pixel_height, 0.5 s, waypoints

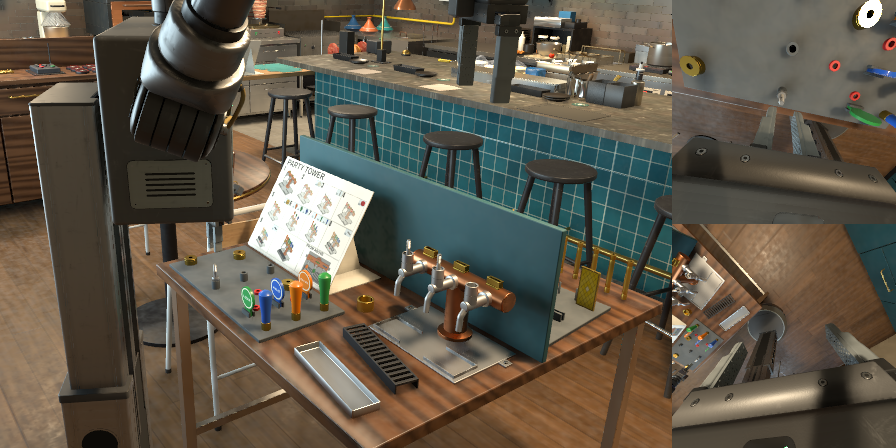R 179 127 807, 0 100 0, 15 0 -99, 110. L -300 682 1592, 0 100 0, 59 0 -80, 22. Base. Camera 817, 1 36 93, 100 -2 0

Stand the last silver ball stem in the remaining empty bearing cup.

R482083690 L214267068500500500500 B500500500
